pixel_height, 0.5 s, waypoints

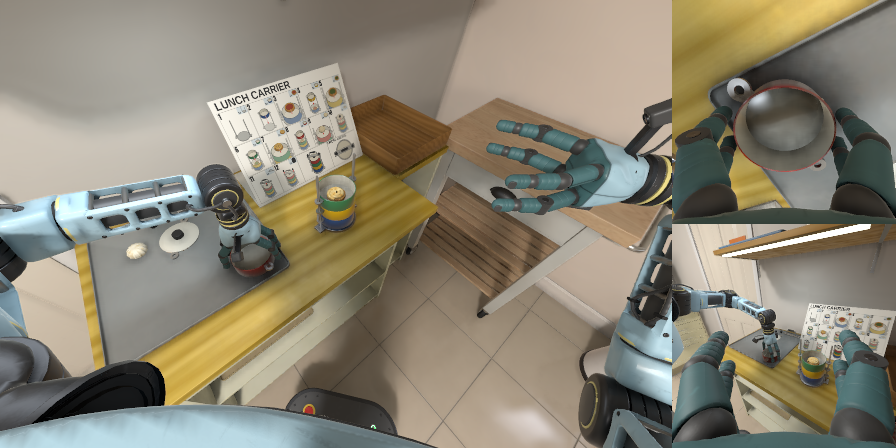R 228 212 273, -95 7 32, 32 3 95, 112, tips 19 -66 131, 19 66 131, -19 66 131, -19 -66 131. L -208 533 328, 0 100 0, -98 0 -20, 108, tips 18 62 131, 19 -62 131, -19 -62 131, -19 62 131. Base. Camera 566, 0 78 62, 100 0 0

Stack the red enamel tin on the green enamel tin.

R505162354500500500500 L251253033500500500468t501482501i500523502m500523501r500477502 B500500500
